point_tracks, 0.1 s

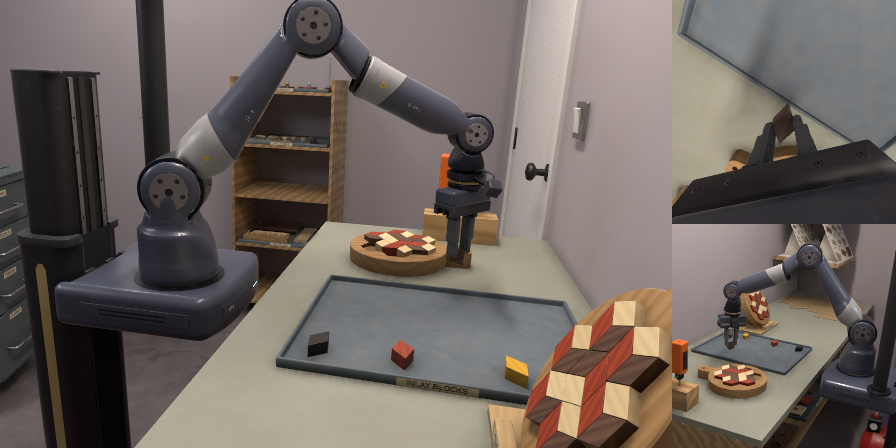R 239 47 1020, -3 96 27, -79 14 -60, 28. Base. Camera 404, 4 -96 -27
0: (463.5, 186.8, 0.987)
1: (465.4, 245.1, 1.034)
2: (449.5, 249.3, 1.005)
base: (0.000, 0.000, 0.000)

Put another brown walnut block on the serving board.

0: (447.0, 183.5, 1.012)
1: (443.9, 241.5, 1.052)
2: (438.3, 243.5, 1.038)
